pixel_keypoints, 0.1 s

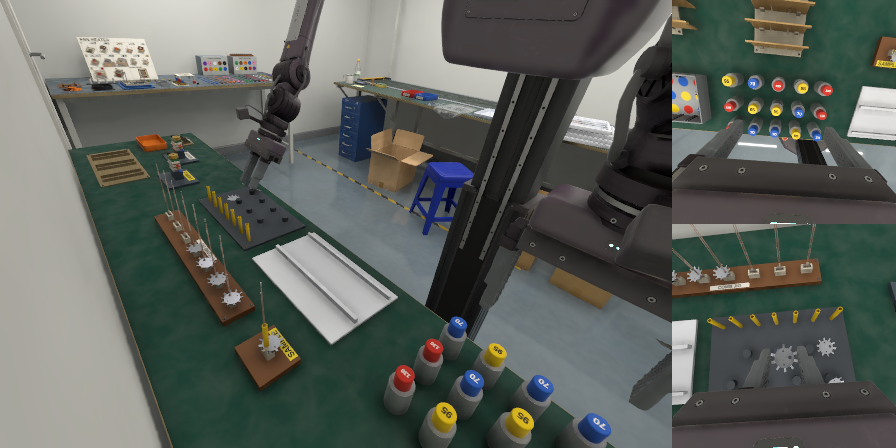R -224 -112 785, -45 88 16, -65 -45 62, 35. L 194 98 264, -6 84 55, -65 -45 61, 110. Base. Camera 430, 6 -84 -54

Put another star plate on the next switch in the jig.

R421359440405432446397422438 L804493500649601500816754500 B500500500
